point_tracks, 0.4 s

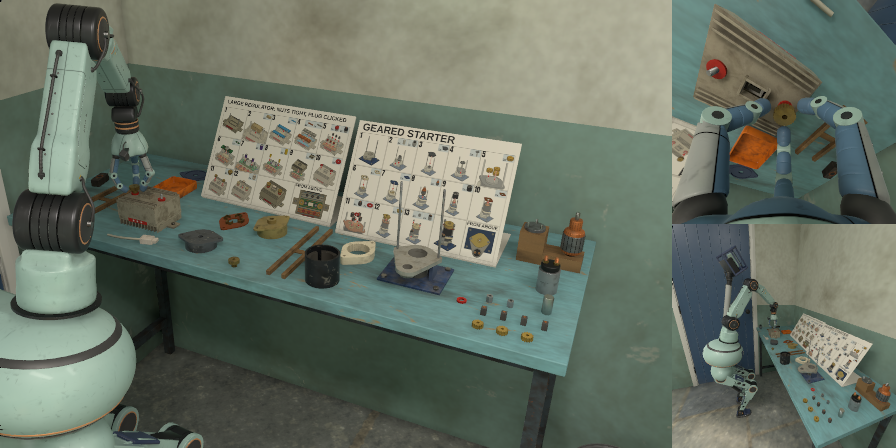R -535 -104 1754, -1 90 44, -93 -17 33, 36, tips 0 -26 146, 23 13 147, -23 13 146. Base. Camera 783, 1 -90 -44
0: (128.0, 140.9, 1.702)
1: (142.3, 185.6, 1.745)
2: (124.9, 182.3, 1.763)
3: (0.000, -0.026, 0.146)
4: (0.023, 0.013, 0.147)
5: (-0.023, 0.013, 0.146)
base: (0.000, 0.000, 0.000)

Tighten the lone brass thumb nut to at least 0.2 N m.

0: (127.9, 140.9, 1.702)
1: (144.0, 182.0, 1.768)
2: (123.1, 186.0, 1.741)
4: (0.023, 0.013, 0.146)
